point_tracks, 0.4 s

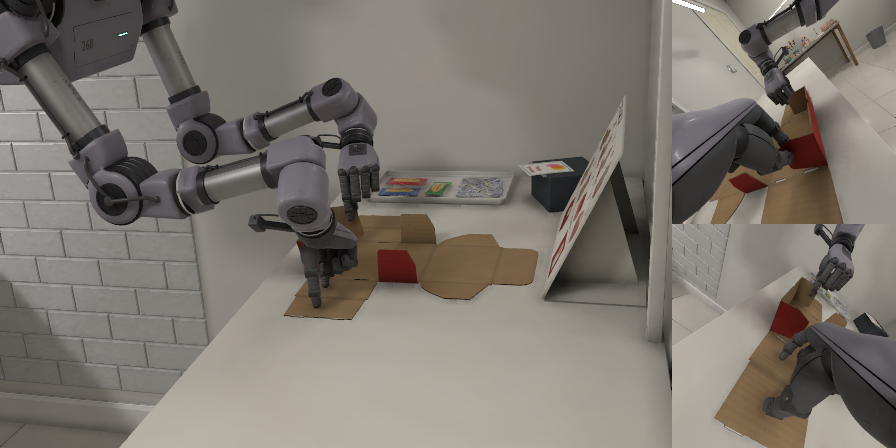R -19 107 1406, 8 94 33, 26 -34 90, 39, tips 17 10 124, 24 83 125, 5 44 73, -11 40 65, -27 38 58. L 32 -19 1622, 9 100 -1, 8 0 100, 0, tips 14 -42 124, 21 -52 126, 5 -45 63, -12 -42 56, -28 -40 51. Base. Camera 588, -8 -94 -34
0: (317.1, 219.2, 1.366)
1: (318.2, 296.2, 1.380)
2: (328.2, 281.3, 1.433)
3: (0.017, 0.010, 0.124)
4: (0.024, 0.083, 0.125)
5: (0.005, 0.044, 0.073)
6: (-0.011, 0.040, 0.065)
7: (-0.027, 0.038, 0.058)
10: (346.6, 149.1, 1.623)
11: (352.6, 212.8, 1.632)
12: (351.9, 212.7, 1.612)
13: (0.014, -0.042, 0.124)
14: (0.021, -0.052, 0.126)
15: (0.005, -0.045, 0.063)
16: (-0.012, -0.042, 0.056)
17: (-0.028, -0.040, 0.051)
base: (0.000, 0.000, 0.000)

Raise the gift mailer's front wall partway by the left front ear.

0: (315.0, 224.9, 1.371)
1: (315.6, 302.2, 1.382)
2: (326.4, 285.8, 1.440)
3: (0.015, 0.006, 0.124)
4: (0.024, 0.087, 0.125)
10: (351.7, 156.7, 1.627)
11: (355.8, 220.4, 1.636)
12: (355.2, 220.3, 1.616)
13: (0.017, -0.052, 0.120)
14: (0.020, -0.041, 0.121)
17: (-0.027, -0.040, 0.051)
